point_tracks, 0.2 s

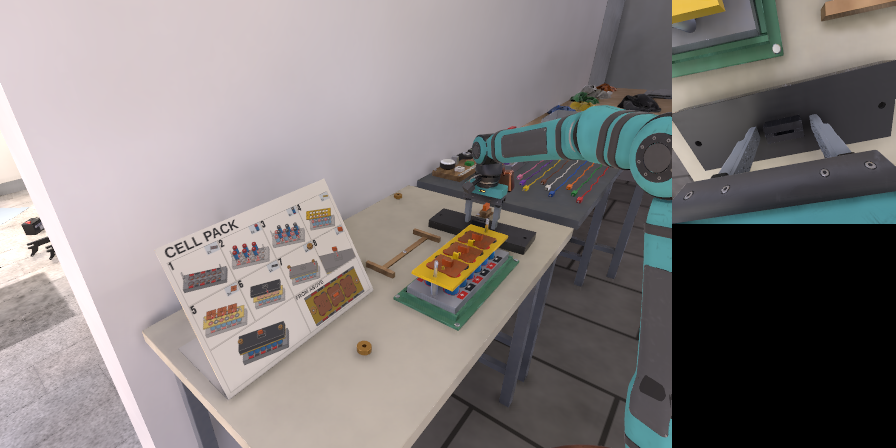R 438 -8 1185, 4 89 46, -76 -27 59, 70. Base. Camera 605, -5 -88 -46
0: (485.3, 183.3, 1.130)
1: (495.0, 224.3, 1.159)
2: (465.7, 216.5, 1.212)
base: (0.000, 0.000, 0.000)

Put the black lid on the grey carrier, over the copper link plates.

0: (485.1, 183.4, 1.131)
1: (488.1, 222.6, 1.171)
2: (471.8, 218.3, 1.200)
